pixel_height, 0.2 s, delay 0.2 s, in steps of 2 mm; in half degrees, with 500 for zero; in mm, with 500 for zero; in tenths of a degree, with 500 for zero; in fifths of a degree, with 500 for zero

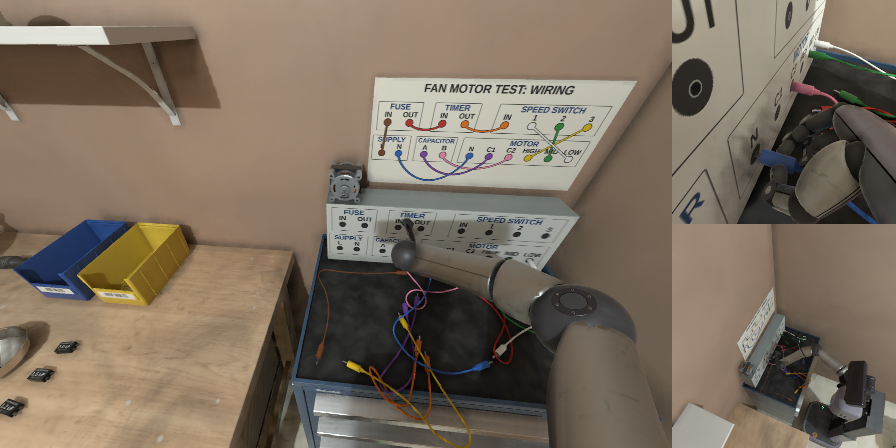R 266 527 510, 7 75 66, 98 6 -17, 1, tips 12 29 90, 16 48 92, 5 38 53, -8 36 47. Base. Head 6 38. Camera 1530, 0 61 79, 100 0 0

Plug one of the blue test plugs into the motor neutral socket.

R427257502503500530499t505517490i503483489m500500500r500500501 E500500
